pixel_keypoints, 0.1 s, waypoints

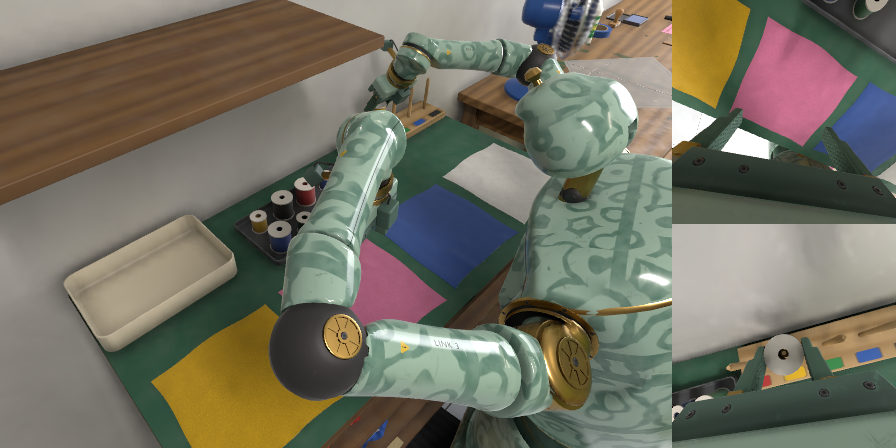R 107 -309 1144, -34 31 89, 77 -45 45, 47. L 48 41 723, 1 72 69, 53 -59 61, 110. Base. Camera 1480, 0 -72 -69

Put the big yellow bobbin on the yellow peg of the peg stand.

R560284502531331504547320501 L531452499 B500500500
